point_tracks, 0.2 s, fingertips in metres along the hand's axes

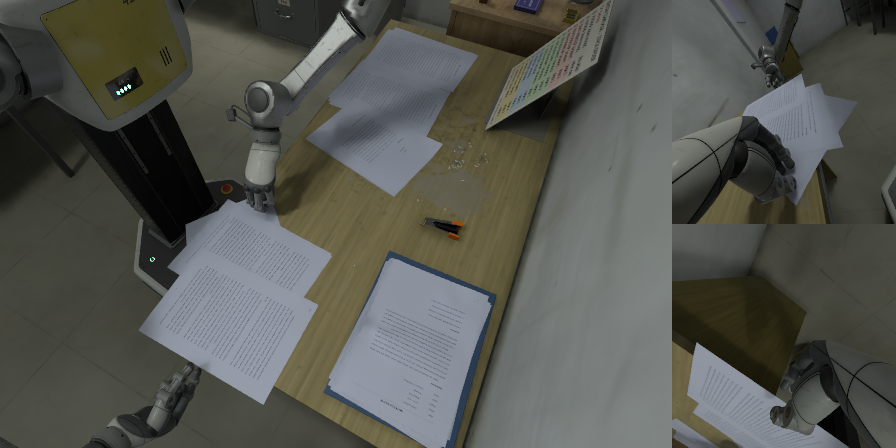R -271 281 721, 46 -75 47, 0 53 85, 14, tips 15 30 134, 16 72 135, 7 47 80, -11 43 72. L -175 -56 911, -1 57 82, 13 -81 57, 8, tips 17 -38 134, 26 -63 135, 7 -63 135, -11 -44 71. Base. Camera 761, 0 -53 -85
0: (146.7, 437.5, 0.665)
1: (187.8, 370.7, 0.707)
2: (193.5, 374.3, 0.735)
3 thumb: (0.015, 0.030, 0.134)
4 index: (0.016, 0.072, 0.135)
5 middle: (0.007, 0.047, 0.080)
6 ring: (-0.011, 0.043, 0.072)
10: (252.6, 164.3, 0.813)
11: (262.7, 194.8, 0.919)
12: (259.8, 204.1, 0.903)
13 thumb: (0.017, -0.038, 0.134)
14 index: (0.026, -0.063, 0.135)
15 middle: (0.007, -0.063, 0.135)
16 ring: (-0.011, -0.044, 0.071)
base: (0.000, 0.000, 0.000)

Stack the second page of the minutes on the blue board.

0: (154.7, 425.0, 0.675)
1: (195.3, 360.3, 0.719)
2: (199.9, 363.7, 0.743)
3 thumb: (0.016, 0.032, 0.134)
4 index: (0.017, 0.070, 0.135)
5 middle: (0.006, 0.047, 0.079)
6 ring: (-0.011, 0.043, 0.071)
10: (253.1, 165.2, 0.816)
11: (263.5, 194.5, 0.925)
12: (259.9, 206.1, 0.905)
13 thumb: (0.016, -0.031, 0.135)
